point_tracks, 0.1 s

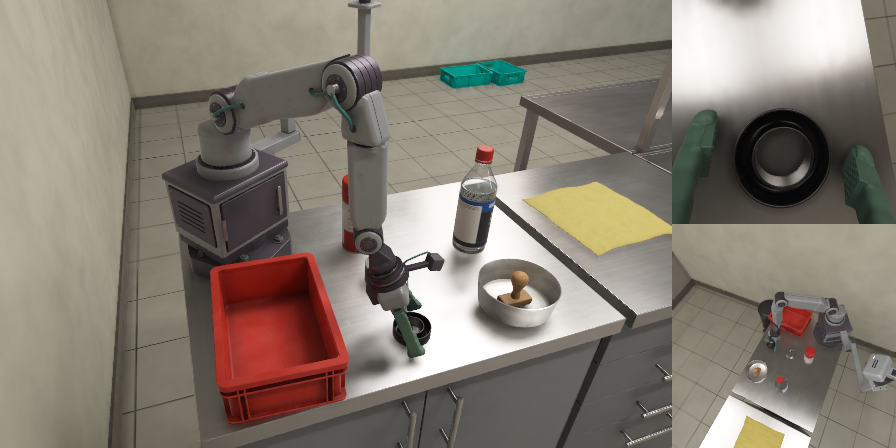R 143 187 885, 42 77 47, -9 56 -83, 100. Camera 1488, -1 -83 -56
0: (389.0, 278.1, 0.828)
1: (411.7, 302.8, 0.934)
2: (414.4, 350.7, 0.835)

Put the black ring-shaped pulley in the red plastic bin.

0: (388.4, 277.7, 0.828)
1: (411.5, 308.4, 0.920)
2: (413.4, 343.1, 0.849)
